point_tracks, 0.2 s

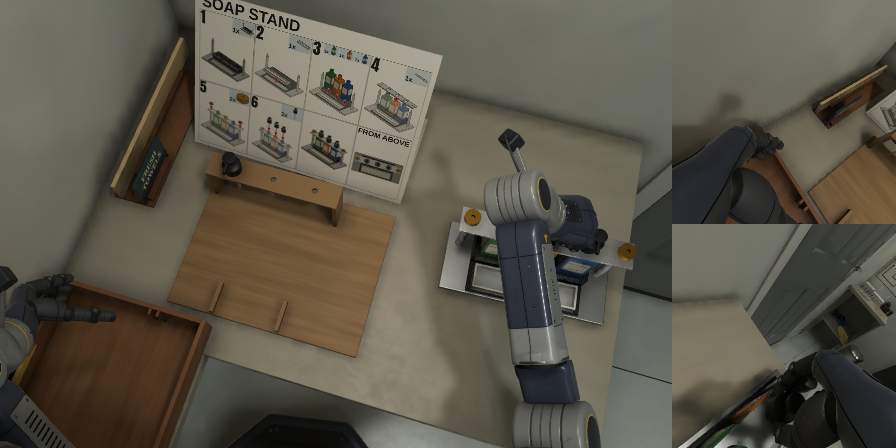R 342 10 977, 1 35 94, 99 -15 4, 23, tips 7 27 124, 25 64 125, 7 68 125, -10 42 56, -22 42 51. L -367 109 897, 60 -2 80, 75 36 -56, 96, tips 15 12 123, 21 -106 124, 4 -106 125, -13 -107 122, -28 -104 102. Base. Camera 1072, -1 -35 -94
0: (576.2, 200.1, 0.865)
1: (536.2, 231.1, 0.976)
2: (562.8, 227.0, 0.978)
3: (0.007, 0.027, 0.124)
4: (0.025, 0.064, 0.125)
5: (0.007, 0.068, 0.125)
6: (-0.010, 0.042, 0.056)
7: (-0.022, 0.042, 0.051)
10: (-1.4, 308.1, 0.802)
11: (105.3, 315.2, 0.865)
12: (64.0, 281.4, 0.930)
13: (0.015, 0.012, 0.123)
14: (0.021, -0.106, 0.124)
15: (0.004, -0.106, 0.125)
16: (-0.013, -0.107, 0.122)
17: (-0.028, -0.104, 0.102)
base: (0.000, 0.000, 0.000)

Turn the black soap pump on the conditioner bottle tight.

0: (576.8, 200.6, 0.864)
1: (541.1, 231.0, 0.976)
2: (558.8, 228.4, 0.977)
3: (0.018, 0.041, 0.121)
4: (0.023, 0.059, 0.124)
5: (0.007, 0.059, 0.122)
6: (-0.010, 0.044, 0.055)
7: (-0.021, 0.041, 0.052)
10: (-1.7, 308.7, 0.801)
11: (105.2, 315.8, 0.864)
12: (63.8, 281.9, 0.929)
